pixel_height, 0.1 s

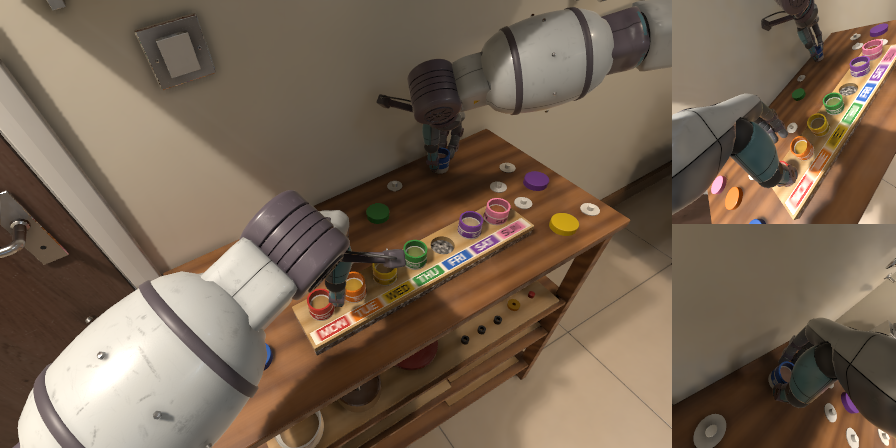R 176 573 727, 0 100 0, 55 0 84, 33, tips 21 30 153, 30 84 155, 6 84 155. L -54 511 366, 0 100 0, 2 0 -100, 56, tips 21 -20 153, 30 -96 155, 6 -96 154. Camera 609, -8 73 68, 99 11 0

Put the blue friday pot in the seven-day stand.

R439153050500499500485t503526493i500484495m500491497 L336275097500500500501t500501500i500500500m500500500
